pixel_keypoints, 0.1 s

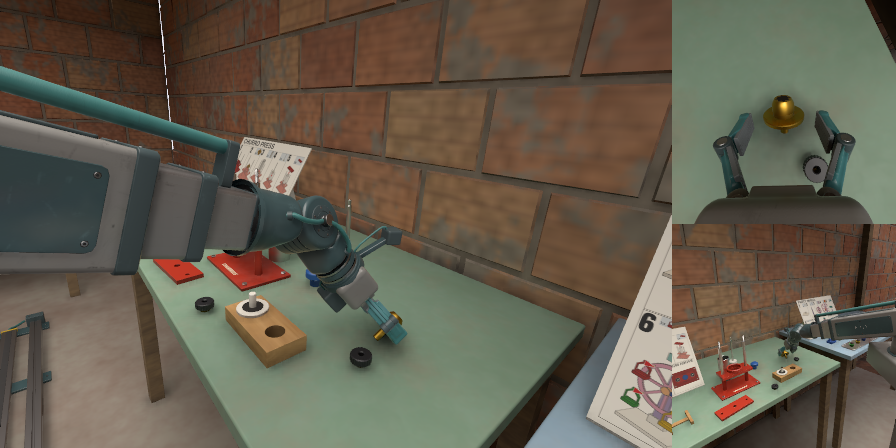R 78 159 554, 53 69 50, 41 30 -86, 78. Base. Camera 353, 5 -95 -30

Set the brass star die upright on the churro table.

R515586517536628514568676517 B500500500
